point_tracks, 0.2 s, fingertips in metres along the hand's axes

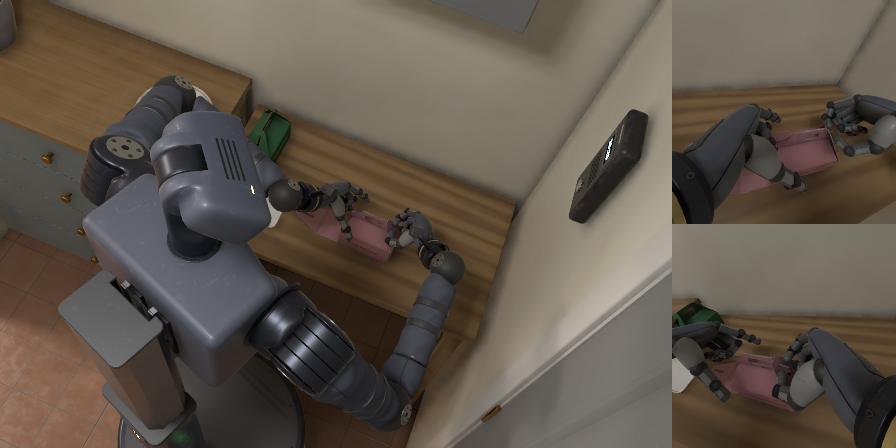R 126 13 1568, -72 6 70, 41 -78 48, 8, tips 18 31 106, 18 63 108, 6 44 75, -10 40 66, -21 39 59. L 51 -17 1580, 56 64 52, -38 76 -53, 72, tips 15 12 123, 15 -106 124, 6 -43 74, -10 -40 66, -21 -39 60. Base. Camera 1448, 10 -49 -87
0: (430.8, 225.6, 1.484)
1: (386.7, 233.0, 1.561)
2: (391.1, 223.8, 1.575)
3 thumb: (0.018, 0.031, 0.106)
4 index: (0.018, 0.063, 0.108)
5 middle: (0.006, 0.044, 0.075)
6 ring: (-0.010, 0.040, 0.066)
7 little: (-0.021, 0.039, 0.059)
10: (327.9, 181.3, 1.517)
11: (349.6, 230.7, 1.556)
12: (363.6, 201.2, 1.605)
13 thumb: (0.015, 0.012, 0.123)
14 index: (0.015, -0.106, 0.124)
15 middle: (0.006, -0.043, 0.074)
16 ring: (-0.010, -0.040, 0.066)
17 little: (-0.021, -0.039, 0.060)
base: (0.000, 0.000, 0.000)

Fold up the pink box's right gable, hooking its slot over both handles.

0: (430.7, 225.5, 1.484)
1: (386.7, 233.0, 1.561)
2: (391.1, 223.7, 1.575)
3 thumb: (0.018, 0.030, 0.106)
4 index: (0.017, 0.063, 0.108)
10: (326.2, 177.9, 1.510)
11: (348.4, 226.9, 1.550)
12: (361.8, 198.8, 1.596)
13 thumb: (0.015, 0.010, 0.124)
14 index: (0.015, -0.102, 0.125)
17 little: (-0.021, -0.039, 0.059)
